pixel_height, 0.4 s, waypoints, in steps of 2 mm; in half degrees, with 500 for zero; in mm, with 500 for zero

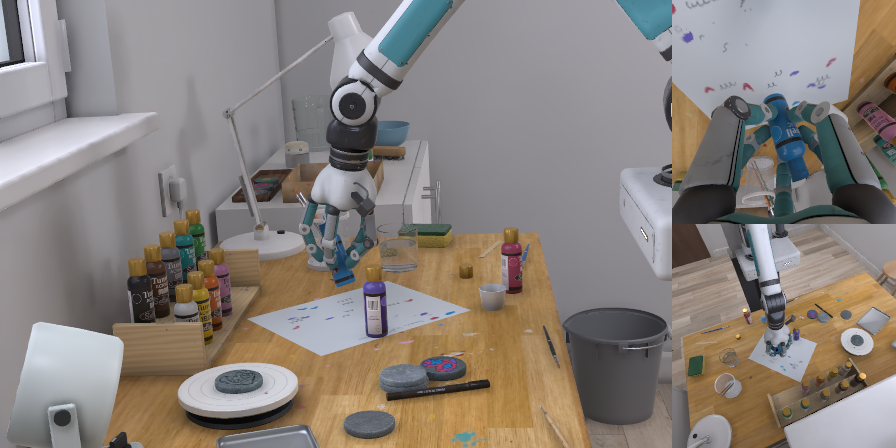R -26 426 1524, -17 98 13, -79 -22 58, 35, tips 0 -27 146, 21 -7 146, 15 19 146, -16 20 146, -22 -8 147. Camera 1268, -2 24 97, 100 6 0

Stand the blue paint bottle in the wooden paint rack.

R293251421511471520486t500503499i494502497m495494497r505495497l508502497
